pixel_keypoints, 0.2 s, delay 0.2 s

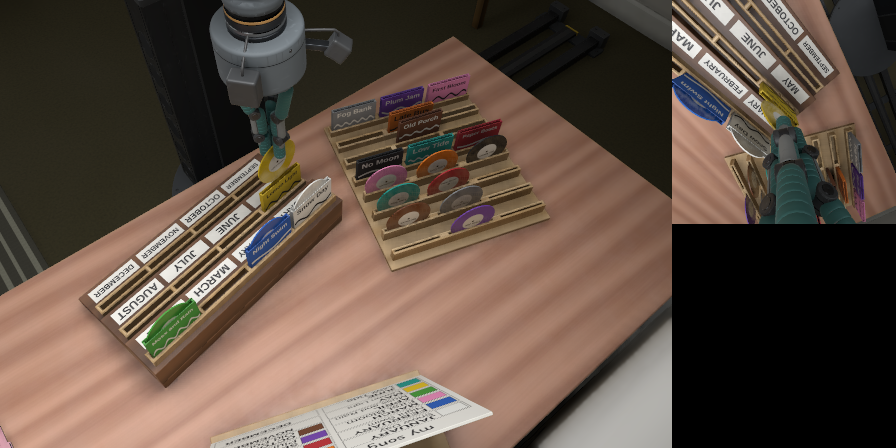R -84 -105 782, 0 54 84, -75 -56 36, 6. Base. Camera 764, 0 -54 -84

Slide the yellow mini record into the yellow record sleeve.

R431299521445400520433388518
